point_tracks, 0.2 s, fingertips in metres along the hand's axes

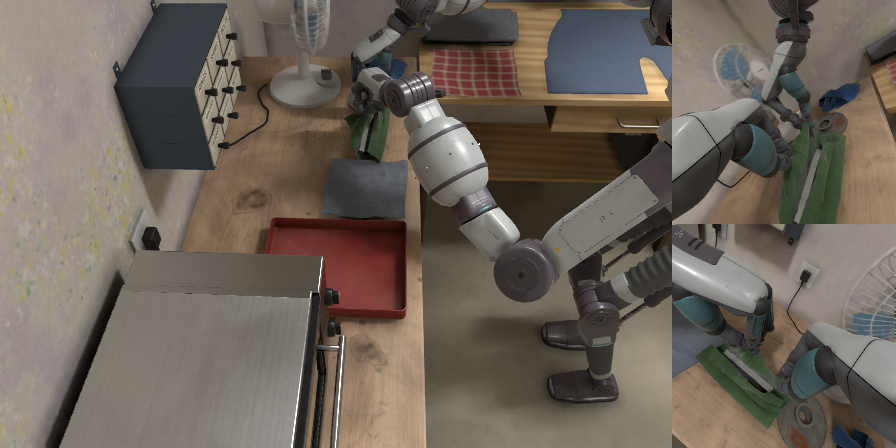R 93 -356 1592, 3 78 63, -99 9 -7, 0, tips 17 49 153, 26 62 154, 6 62 155. L 77 -297 1525, -23 40 89, 44 86 -27, 0, tips 19 -48 153, 28 -63 155, 6 -59 154. Base. Camera 1855, -4 -67 -74
0: (370.5, 45.8, 1.517)
1: (373.8, 89.0, 1.593)
2: (366.4, 89.5, 1.591)
3 thumb: (0.017, 0.049, 0.153)
4 index: (0.026, 0.062, 0.154)
5 middle: (0.006, 0.062, 0.155)
10: (379.0, 77.5, 1.418)
11: (367.1, 109.5, 1.522)
12: (363.5, 103.2, 1.527)
13 thumb: (0.019, -0.048, 0.153)
14 index: (0.028, -0.063, 0.155)
15 middle: (0.006, -0.059, 0.154)
base: (0.000, 0.000, 0.000)

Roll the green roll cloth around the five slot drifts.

0: (369.9, 47.8, 1.522)
1: (373.2, 90.7, 1.598)
2: (365.8, 91.2, 1.596)
3 thumb: (0.024, 0.074, 0.144)
4 index: (0.028, 0.045, 0.148)
5 middle: (0.007, 0.053, 0.151)
10: (378.3, 79.7, 1.422)
11: (366.4, 111.4, 1.526)
12: (362.9, 105.1, 1.532)
13 thumb: (0.024, -0.073, 0.144)
14 index: (0.029, -0.044, 0.147)
15 middle: (0.007, -0.053, 0.150)
